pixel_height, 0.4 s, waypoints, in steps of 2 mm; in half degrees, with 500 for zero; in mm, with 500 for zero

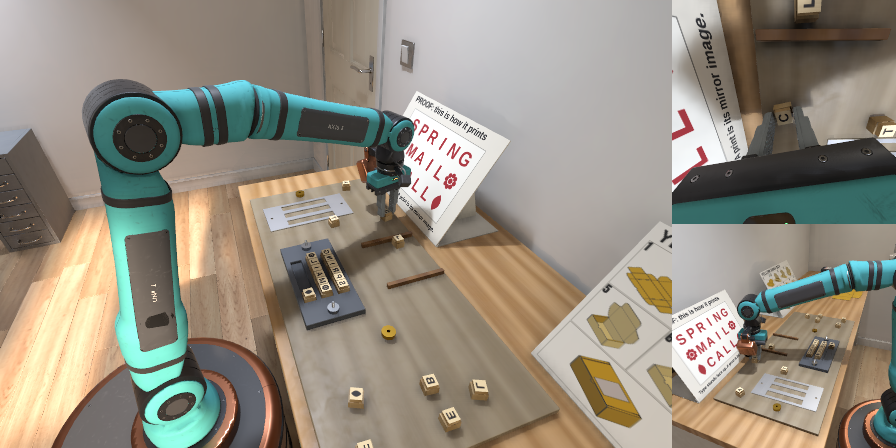R 126 556 834, 0 100 0, -85 0 -52, 27. Camera 1419, -1 58 81, 100 2 0

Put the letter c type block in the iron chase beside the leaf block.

R386209431501500501486
